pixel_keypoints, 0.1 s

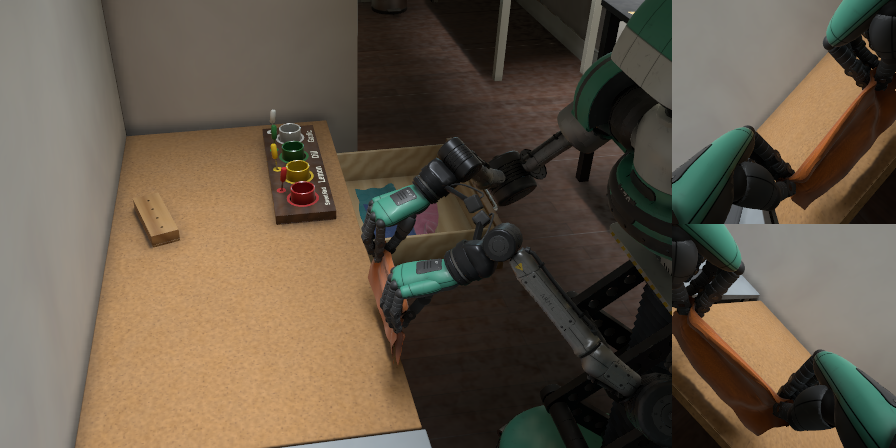R 81 56 1397, -24 82 52, -90 1 -44, 0, tips 14 40 125, 18 52 126, 3 49 125, -12 47 121, -28 49 109. L 103 152 1256, -24 82 51, 96 26 3, 0, tips 13 -37 125, 21 -49 125, 4 -49 126, -12 -47 122, -28 -49 109. Base. Camera 1763, -1 -83 -56

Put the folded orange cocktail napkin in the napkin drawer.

R562461501t503524490i501484493m501495497r500500500l500501500 L583549500568639500556635500t504475490i498513494m500507497r500500500l500499500 B495466500
